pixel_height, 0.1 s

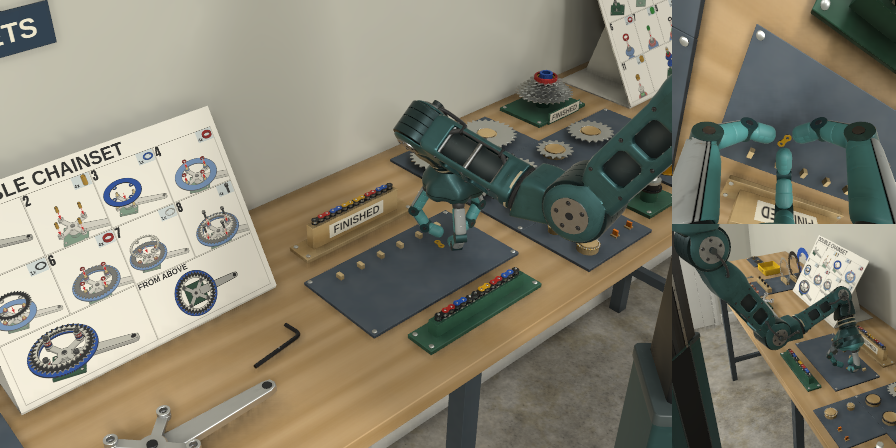R 164 828 1169, 0 100 0, -80 0 -60, 23, tips 0 -20 136, 17 10 136, -17 10 136. Base. Camera 843, -2 56 83, 100 3 0

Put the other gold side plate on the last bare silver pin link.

R448241009500497500499t500500500i501500499m500500500 B500500500
